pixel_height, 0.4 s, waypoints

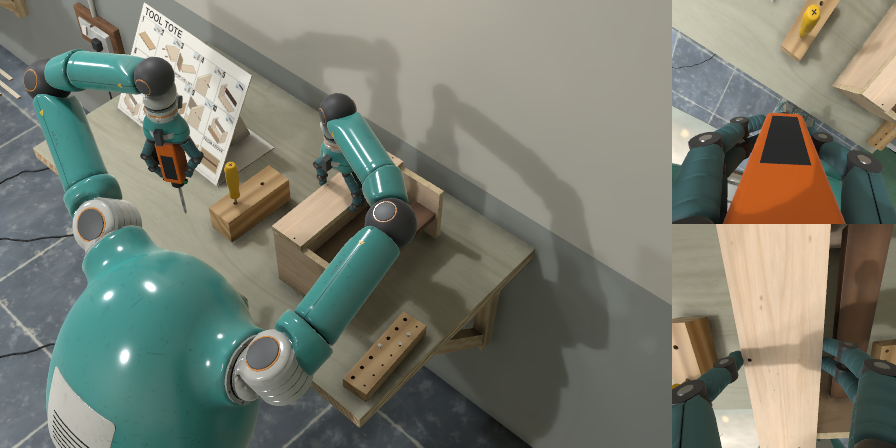R -32 1422 1324, 0 100 0, 73 0 -68, 82, tips 0 -52 145, 12 47 146, -12 47 147. L -359 1269 1254, 0 100 -1, 97 0 -24, 35, tips 0 26 144, 12 -26 146, -12 -26 146. Base. Camera 1605, -2 76 65, 100 3 0

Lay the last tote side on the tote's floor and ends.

R339191182500500500517t500492500i500510500m500510500 L175168337500500500485t500464483i500527491m500530488
